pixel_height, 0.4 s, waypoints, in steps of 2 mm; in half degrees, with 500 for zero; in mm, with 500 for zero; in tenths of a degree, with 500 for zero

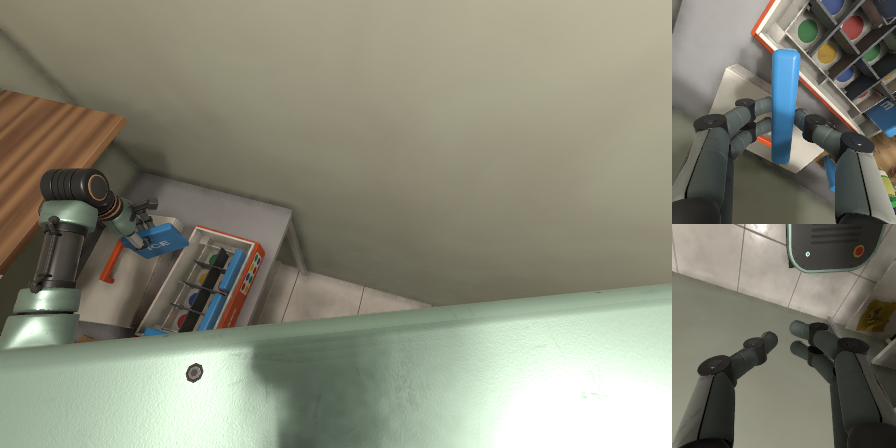R 225 832 92, -2 99 15, -99 0 -10, 12, tips 0 -15 146, 12 14 147, -12 14 147. L -477 664 299, -8 99 7, 38 9 -92, 15, tips 0 16 144, 12 -17 146, -12 -17 146. Base. Camera 1686, 0 90 44, 100 0 0

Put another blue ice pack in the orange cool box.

R417327427500500500501t500500500i500500500m500500500 L184222514498554495485t500471483i500525489m500524489 B500500500
